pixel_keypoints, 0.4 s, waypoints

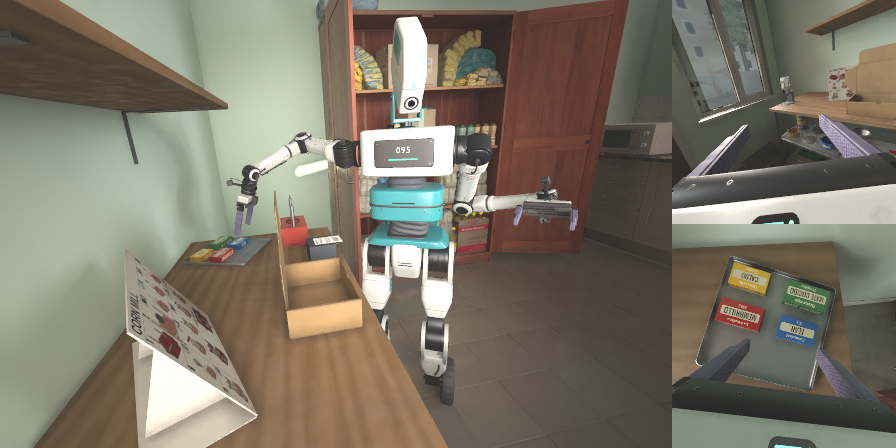R -432 13 1398, -25 90 35, 7 -34 94, 124. L 621 -3 903, -58 34 -74, -81 -10 58, 128. Base. Camera 1296, -6 -95 -30

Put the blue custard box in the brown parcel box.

R407469525395510526409496524 L707478500 B500500500
